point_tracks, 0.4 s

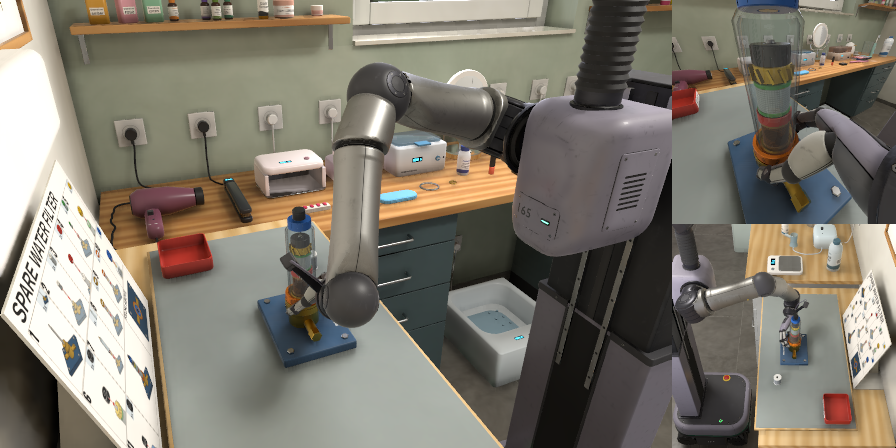R -52 124 790, -64 44 63, 50 -39 77, 55, tips 12 5 104, 20 73 105, 5 73 105, -8 34 55. Base. Camera 533, -1 -89 -45
0: (351.6, 271.0, 0.714)
1: (290.3, 310.3, 0.761)
2: (315.6, 287.0, 0.819)
3: (0.012, 0.005, 0.104)
4: (0.020, 0.073, 0.105)
5: (0.005, 0.073, 0.105)
6: (-0.008, 0.034, 0.055)
base: (0.000, 0.000, 0.000)

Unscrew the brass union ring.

0: (357.9, 260.7, 0.739)
1: (299.2, 308.4, 0.765)
2: (307.5, 288.4, 0.815)
3: (0.013, 0.025, 0.103)
4: (0.019, 0.064, 0.105)
5: (0.005, 0.063, 0.104)
6: (-0.008, 0.034, 0.052)
